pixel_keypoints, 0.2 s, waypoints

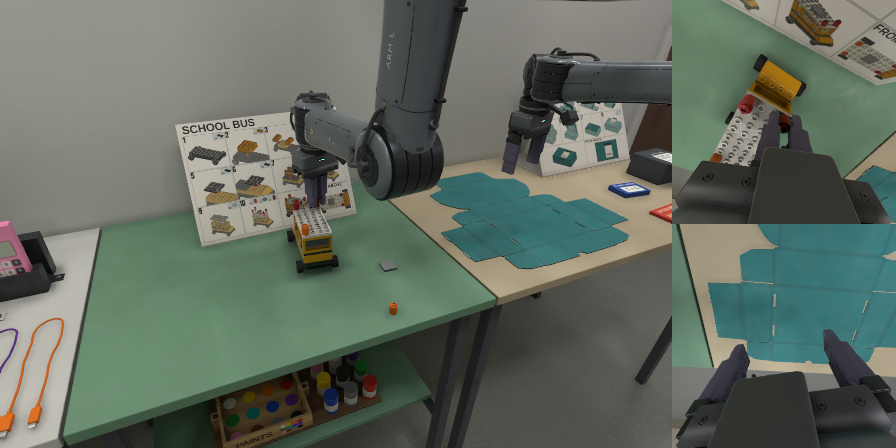R 445 -147 955, 0 86 51, 80 -31 51, 94. L -46 -57 932, 0 86 52, 79 -31 52, 14. Base. Camera 1332, 0 -86 -51

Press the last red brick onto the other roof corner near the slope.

R695333500 L478391501488458504471467496
